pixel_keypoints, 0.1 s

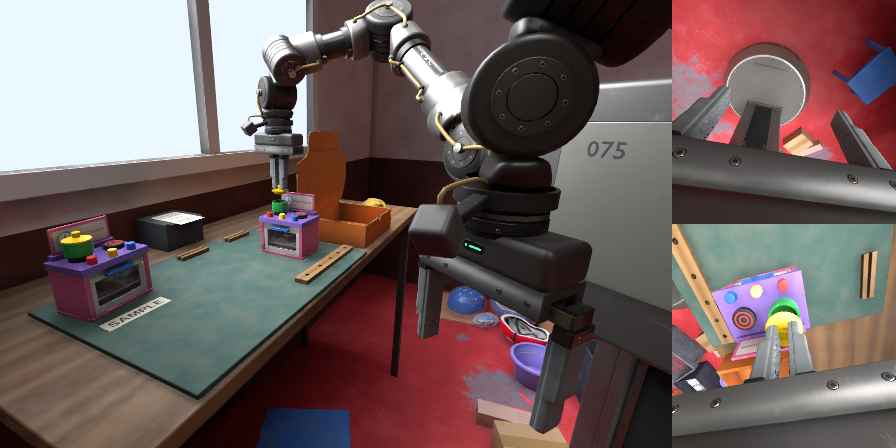R -138 -99 840, -2 96 28, -89 -14 43, 10. L 121 116 291, -2 96 28, -46 -26 85, 110. Camera 1122, 2 -96 -28

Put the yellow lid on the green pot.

R442375506447450507439448503 L660501500
